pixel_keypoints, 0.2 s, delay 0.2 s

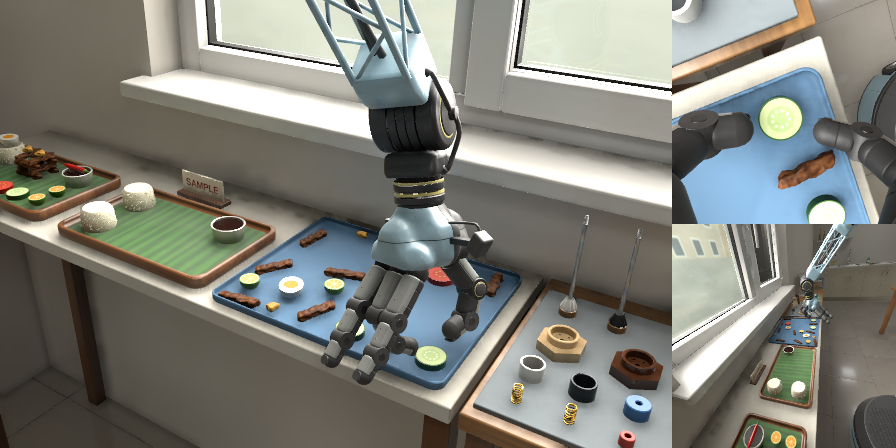R 116 147 830, 10 98 19, -83 18 -52, 45, tips 0 -35 158, 30 122 159, 0 33 160, -30 125 157. Camera 1336, 2 -89 -45

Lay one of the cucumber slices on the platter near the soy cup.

R584555511608684507574703513t500503500i500503497m500495500r500501500
